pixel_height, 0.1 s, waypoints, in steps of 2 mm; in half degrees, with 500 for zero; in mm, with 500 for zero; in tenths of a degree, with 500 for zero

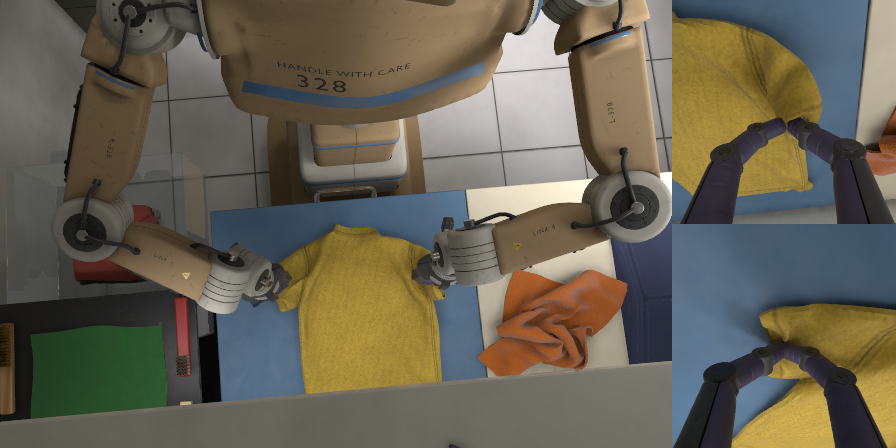R -121 1136 4, 11 98 -14, 80 0 60, 0, tips 0 -6 145, 0 4 145. L 187 1072 24, -1 98 -18, 100 0 -8, 0, tips 0 10 147, 0 -5 146. Base. Camera 1972, 0 99 12, 100 0 0

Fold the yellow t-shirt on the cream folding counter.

R275290417500499501500t500529481i500461468 L431279450500502500500t500482492i500521488 B500500500
